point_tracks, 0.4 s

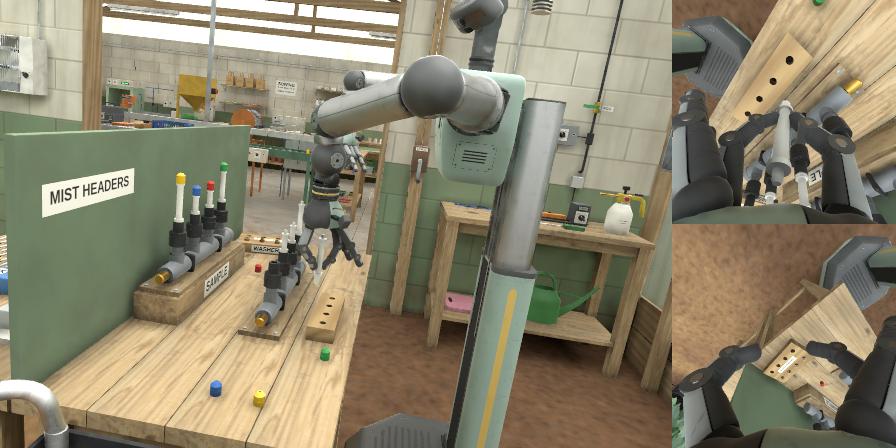R 15 -206 1797, -12 97 22, 69 25 -68, 47, tips 0 -33 129, 23 103 129, 0 31 130, -23 103 129. L -37 87 1088, -9 97 24, -88 3 -47, 8, tips 0 14 144, 23 -90 139, 0 -12 145, -23 -89 139. Base. Camera 483, 12 -97 -22
0: (343.2, 134.1, 1.770)
1: (332.7, 165.4, 1.820)
2: (345.4, 168.5, 1.774)
3: (0.000, -0.033, 0.129)
4: (0.023, 0.103, 0.129)
5: (0.000, 0.031, 0.130)
6: (-0.023, 0.103, 0.129)
10: (323.0, 209.4, 1.059)
11: (312.9, 262.3, 1.082)
12: (324.1, 261.4, 1.095)
13: (0.000, 0.014, 0.144)
14: (0.023, -0.090, 0.139)
15: (0.000, -0.012, 0.145)
16: (-0.023, -0.089, 0.139)
base: (0.000, 0.000, 0.000)

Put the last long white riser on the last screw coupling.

0: (343.0, 134.1, 1.771)
1: (332.5, 165.5, 1.820)
2: (345.2, 168.5, 1.774)
10: (290.7, 177.9, 1.042)
11: (283.2, 232.3, 1.066)
12: (291.6, 231.8, 1.076)
13: (0.000, 0.004, 0.140)
14: (0.023, -0.084, 0.143)
15: (0.000, 0.003, 0.140)
16: (-0.023, -0.081, 0.144)
